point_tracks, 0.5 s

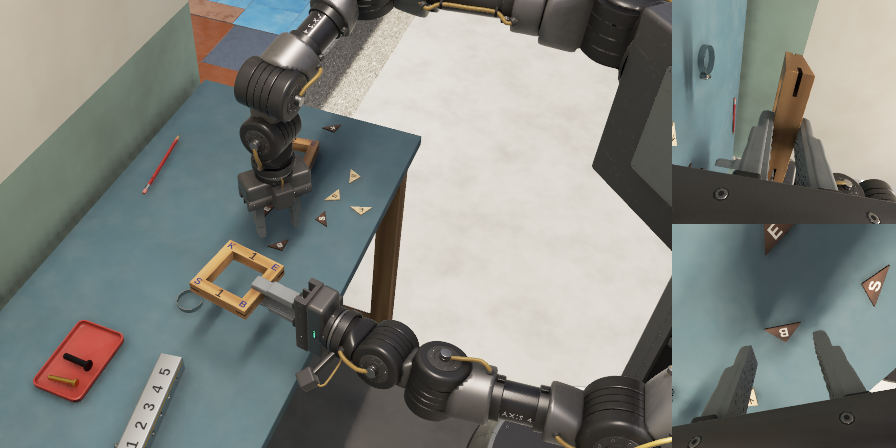R -99 0 1321, 0 69 73, 90 -31 30, 50. L -108 99 1130, -85 -38 36, 0 -69 -72, 19. Camera 1014, 1 -69 -73
0: (273.1, 171.1, 1.233)
1: (257.8, 229.2, 1.310)
2: (295.8, 216.3, 1.331)
10: (330.7, 325.5, 1.087)
11: (260.2, 281.9, 1.116)
12: (262.0, 298.6, 1.145)

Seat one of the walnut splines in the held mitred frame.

0: (273.3, 174.1, 1.237)
1: (257.8, 231.9, 1.314)
2: (295.8, 219.1, 1.335)
10: (330.8, 325.4, 1.087)
11: (260.8, 285.9, 1.123)
12: (261.6, 294.5, 1.137)
